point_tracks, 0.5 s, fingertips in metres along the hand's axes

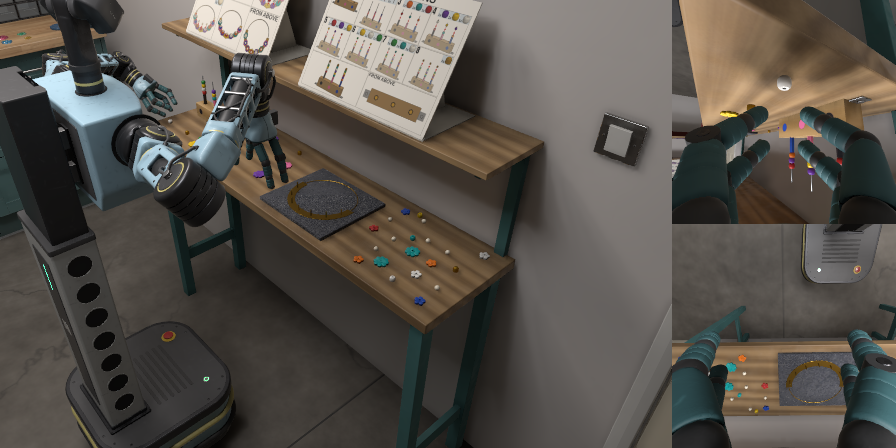R -168 -123 1258, -1 81 58, -67 -44 60, 112, tips 19 -66 131, 19 66 131, -19 66 131, -19 -66 131. L -593 -411 2018, 74 65 16, 31 -55 78, 28, tips 19 22 131, 19 -22 131, -19 -22 131, -19 22 131. Base. Camera 1706, 1 -81 -58
0: (254.6, 116.9, 1.188)
1: (276.7, 178.9, 1.219)
2: (241.4, 156.0, 1.297)
3 thumb: (0.019, -0.066, 0.131)
4 index: (0.019, 0.066, 0.131)
5 middle: (-0.019, 0.066, 0.131)
6 ring: (-0.019, -0.066, 0.131)
10: (139.9, 83.1, 1.998)
11: (170.7, 104.0, 2.037)
12: (163.4, 109.2, 1.999)
13 thumb: (0.019, 0.022, 0.131)
14 index: (0.019, -0.022, 0.131)
15 middle: (-0.019, -0.022, 0.131)
16 ring: (-0.019, 0.022, 0.131)
base: (0.000, 0.000, 0.000)

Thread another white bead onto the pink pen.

0: (254.6, 116.8, 1.188)
1: (276.6, 178.8, 1.219)
2: (241.4, 156.0, 1.298)
10: (141.9, 93.7, 2.021)
11: (173.4, 112.1, 2.053)
12: (166.3, 117.5, 2.016)
